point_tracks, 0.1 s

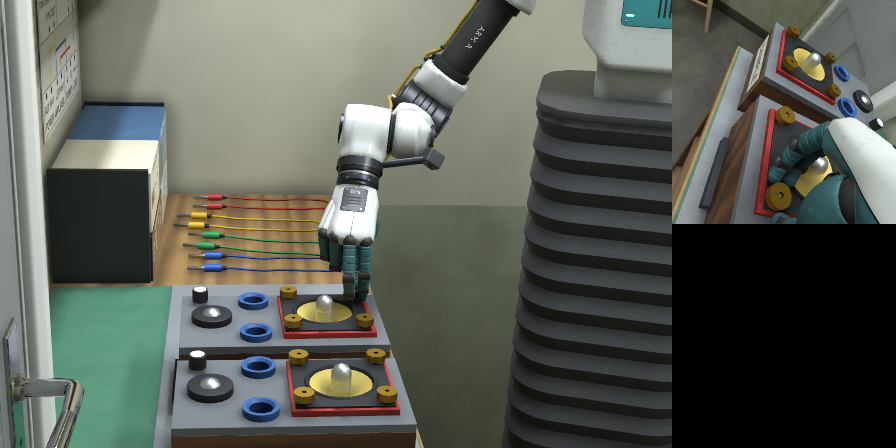R 30 86 1444, -5 94 33, -16 32 -93, 23, tips 6 28 123, 25 63 125, 8 69 125, -10 41 58, -22 41 52. Base. Camera 697, 4 -94 -34
0: (361.2, 203.1, 1.404)
1: (358.7, 279.2, 1.464)
2: (354.3, 290.7, 1.424)
3: (0.006, 0.028, 0.123)
4: (0.025, 0.063, 0.125)
5: (0.008, 0.069, 0.125)
6: (-0.010, 0.041, 0.058)
7: (-0.022, 0.041, 0.052)
base: (0.000, 0.000, 0.000)

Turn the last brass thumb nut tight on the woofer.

0: (359.7, 203.7, 1.404)
1: (358.3, 278.6, 1.467)
2: (353.1, 292.4, 1.421)
3: (0.013, 0.025, 0.124)
4: (0.024, 0.070, 0.125)
5: (0.007, 0.069, 0.125)
6: (-0.010, 0.040, 0.063)
7: (-0.022, 0.040, 0.056)
